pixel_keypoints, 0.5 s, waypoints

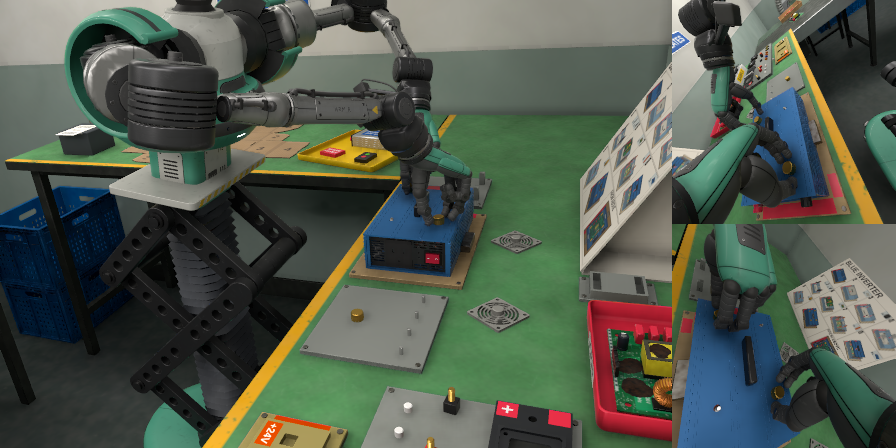R 173 -16 986, 8 92 39, 87 -26 43, 27, tips 14 26 124, 24 68 126, 6 68 126, -10 40 64, -21 39 59. L 145 -79 1134, 10 90 42, 8 -42 90, 26, tips 15 -27 124, 24 -68 125, 6 -68 125, -10 -40 64, -22 -39 59. Base. Camera 492, -8 -91 -41

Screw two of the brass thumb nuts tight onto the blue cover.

R600381499600491491603477508t499500500i500500500m500499500r500500502l501500500 L570349499565435495580441506t500500500i500500500m500500500r500500502l500500501 B500500500
